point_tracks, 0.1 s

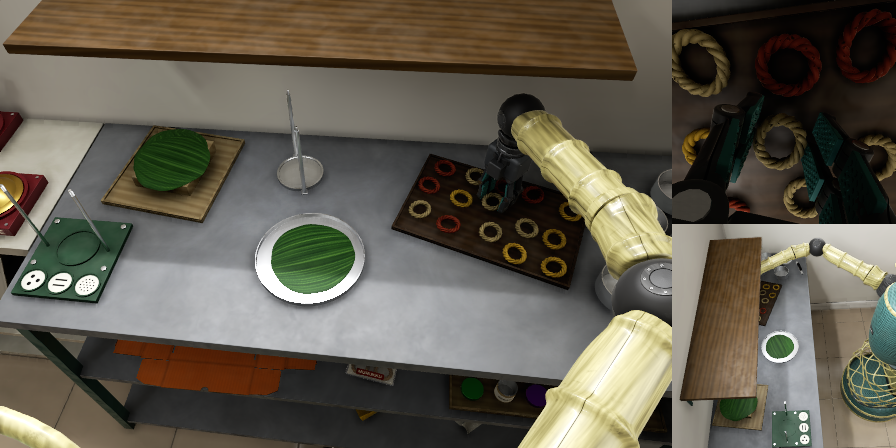R 368 -67 1209, 4 61 79, 65 58 -49, 47. Base. Camera 958, -4 -62 -78
0: (507.8, 156.1, 1.114)
1: (484.7, 185.6, 1.225)
2: (508.2, 201.9, 1.192)
base: (0.000, 0.000, 0.000)

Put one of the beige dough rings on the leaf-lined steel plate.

0: (506.3, 151.0, 1.101)
1: (483.2, 181.4, 1.211)
2: (506.7, 197.6, 1.179)
